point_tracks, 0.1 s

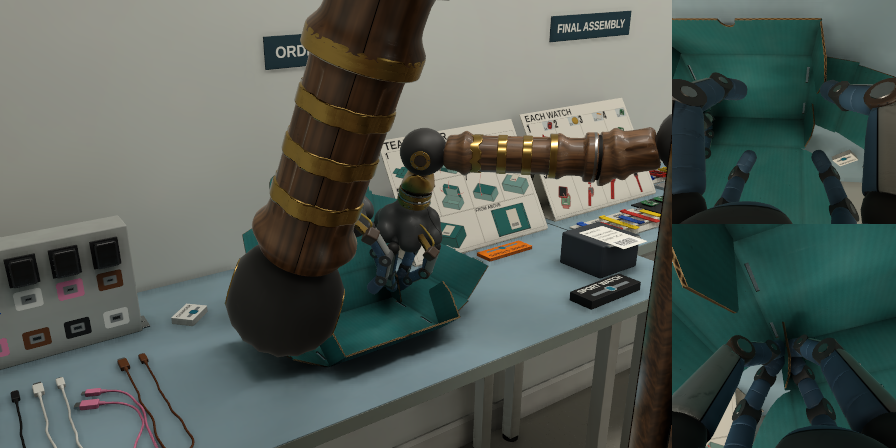R 119 111 1260, -11 84 54, -86 -36 37, 1, tips 0 -9 177, 11 3 179, 2 12 178, -10 0 176. L -6 90 1095, -1 85 52, -25 50 -83, 120, tips 0 70 179, 70 0 179, 0 -70 179, -70 0 179. Base. Camera 590, -4 -94 -34
0: (406.5, 228.9, 1.195)
1: (400.7, 281.9, 1.256)
2: (391.0, 277.7, 1.263)
3: (0.000, -0.009, 0.177)
4: (0.011, 0.003, 0.179)
5: (0.002, 0.012, 0.178)
6: (-0.010, 0.000, 0.176)
10: (332.4, 215.6, 1.032)
11: (320.4, 301.0, 1.037)
12: (341.5, 253.7, 1.153)
13: (0.000, 0.070, 0.179)
14: (0.070, 0.000, 0.179)
15: (0.000, -0.070, 0.179)
16: (-0.070, 0.000, 0.179)
base: (0.000, 0.000, 0.000)

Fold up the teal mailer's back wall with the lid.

0: (402.4, 234.3, 1.189)
1: (398.3, 286.4, 1.252)
2: (389.5, 282.1, 1.261)
3: (0.000, 0.011, 0.163)
4: (-0.023, 0.000, 0.153)
5: (0.000, -0.021, 0.154)
6: (0.017, 0.000, 0.156)
10: (327.4, 209.3, 1.002)
11: (312.8, 296.5, 1.011)
12: (335.6, 246.9, 1.125)
14: (0.070, 0.000, 0.178)
